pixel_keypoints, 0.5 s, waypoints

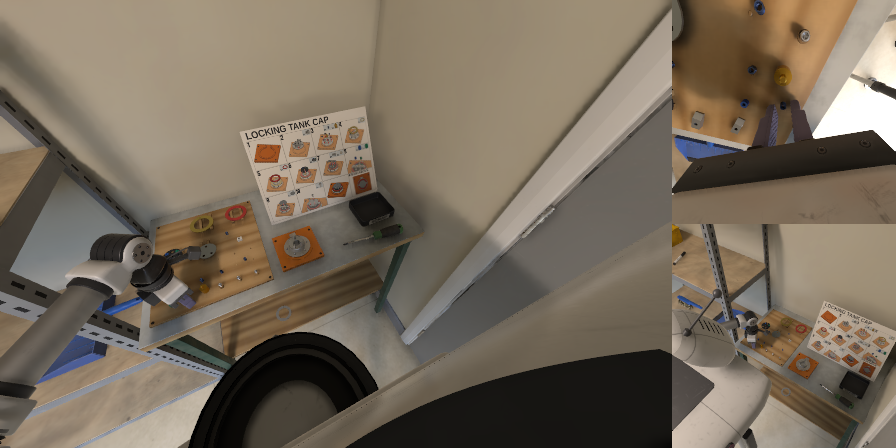R -384 196 575, 0 65 76, 85 41 -35, 20. Base. Camera 1389, 0 -65 -76

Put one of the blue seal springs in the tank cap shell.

R323580500348609494353615506
